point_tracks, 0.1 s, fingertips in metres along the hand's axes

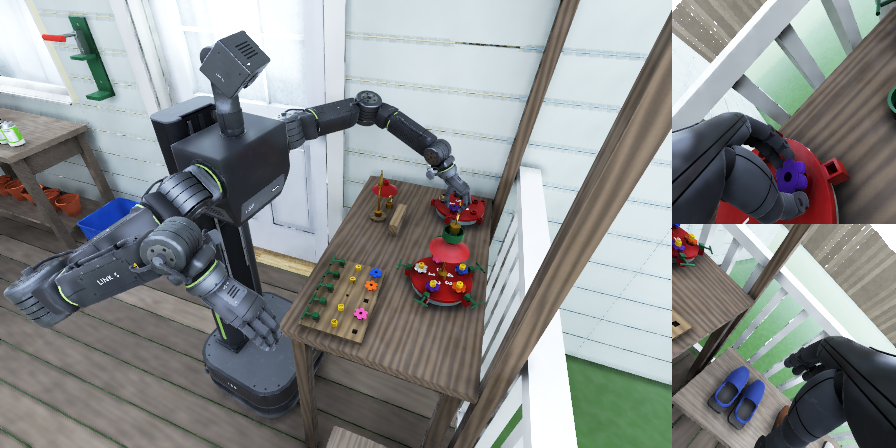R -148 181 616, 0 78 62, 95 20 -25, 81, tips 13 -10 103, 18 89 104, 3 90 105, -11 90 102, -24 88 86. L 410 -61 1209, -1 79 62, -87 -31 38, 31, tips 13 -18 104, 20 -61 105, 5 -61 105, -9 -36 47, -18 -35 43. Base. Camera 774, 0 -78 -62
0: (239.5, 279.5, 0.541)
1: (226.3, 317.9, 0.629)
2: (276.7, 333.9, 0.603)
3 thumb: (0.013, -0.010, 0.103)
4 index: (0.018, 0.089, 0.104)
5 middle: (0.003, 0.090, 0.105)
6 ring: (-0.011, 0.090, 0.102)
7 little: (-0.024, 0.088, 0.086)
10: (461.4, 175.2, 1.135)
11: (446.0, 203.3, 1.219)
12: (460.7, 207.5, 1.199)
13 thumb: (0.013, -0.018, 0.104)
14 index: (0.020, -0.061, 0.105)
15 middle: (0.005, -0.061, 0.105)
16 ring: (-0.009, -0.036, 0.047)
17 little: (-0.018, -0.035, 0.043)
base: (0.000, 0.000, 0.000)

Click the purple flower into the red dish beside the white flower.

0: (239.6, 279.6, 0.541)
1: (226.4, 318.0, 0.629)
2: (276.8, 333.9, 0.603)
10: (461.1, 176.2, 1.137)
11: (447.9, 204.7, 1.218)
12: (458.3, 207.8, 1.204)
13 thumb: (0.014, -0.028, 0.102)
14 index: (0.020, -0.056, 0.104)
15 middle: (0.005, -0.057, 0.104)
17 little: (-0.018, -0.034, 0.043)
